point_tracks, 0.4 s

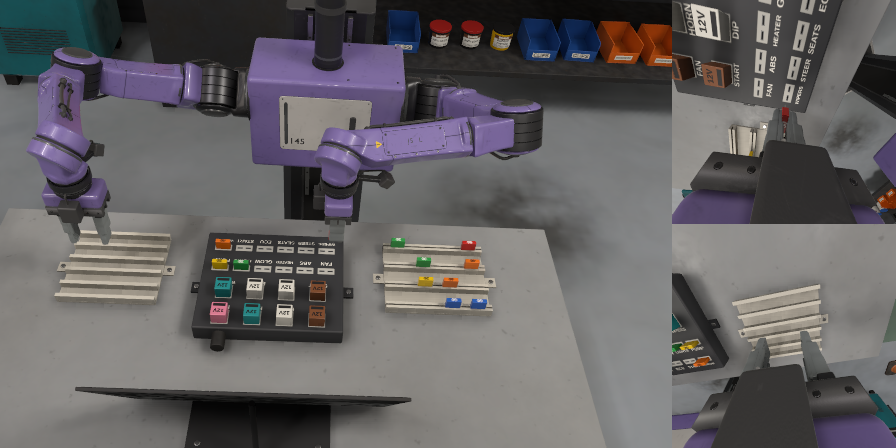R -449 19 1150, -5 67 74, -100 -4 -3, 46. L 1 16 1239, -4 67 74, 1 -74 67, 8. Base. Camera 1030, 5 -67 -74
0: (72.2, 186.0, 1.062)
1: (107.3, 233.9, 1.151)
2: (71.0, 232.4, 1.149)
10: (338.0, 187.7, 1.150)
11: (335.7, 225.9, 1.248)
12: (335.6, 236.5, 1.229)
base: (0.000, 0.000, 0.000)

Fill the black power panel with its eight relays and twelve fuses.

0: (72.1, 185.9, 1.062)
1: (107.3, 233.8, 1.151)
2: (70.9, 232.3, 1.149)
10: (278.5, 184.4, 1.149)
11: (280.1, 224.5, 1.244)
12: (279.4, 232.1, 1.231)
